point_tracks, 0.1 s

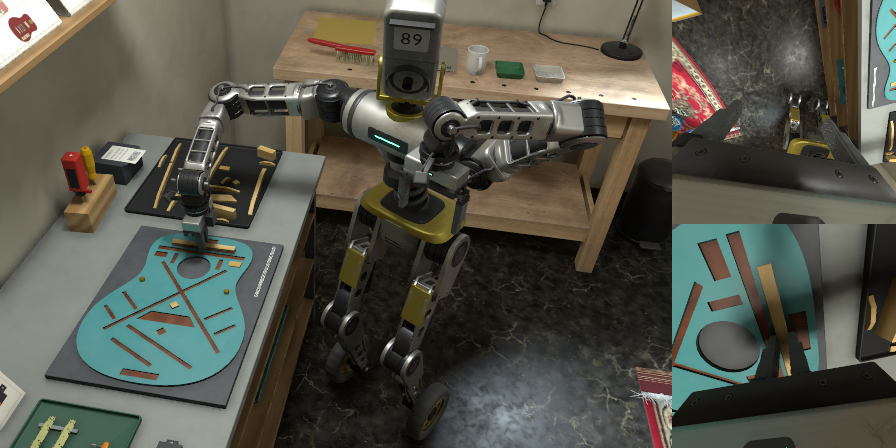R -359 49 1718, -1 73 69, 16 -68 72, 14. L 179 -20 1221, -3 77 64, -76 -43 48, 110. Base. Camera 1181, 3 -77 -64
0: (195.8, 208.3, 1.635)
1: (200.2, 245.7, 1.705)
2: (204.1, 236.9, 1.730)
10: (436.2, 160.5, 1.145)
11: (400.7, 198.8, 1.253)
12: (457.2, 227.0, 1.190)
base: (0.000, 0.000, 0.000)

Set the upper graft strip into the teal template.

0: (195.8, 209.3, 1.637)
1: (201.0, 244.8, 1.712)
2: (203.4, 239.6, 1.726)
10: (436.3, 160.4, 1.145)
11: (400.7, 198.7, 1.253)
12: (457.2, 227.0, 1.190)
